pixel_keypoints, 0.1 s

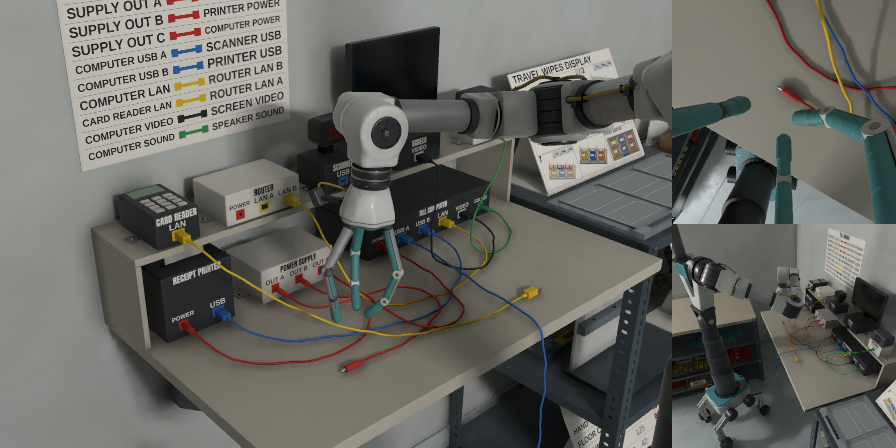R 35 132 1267, -7 94 35, 76 -17 63, 36, tips 0 -43 200, 13 8 200, -13 8 200. Base. Camera 1621, -1 -91 -42

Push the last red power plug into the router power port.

R530513505512623509539610507t500500500i501500500 B500500500
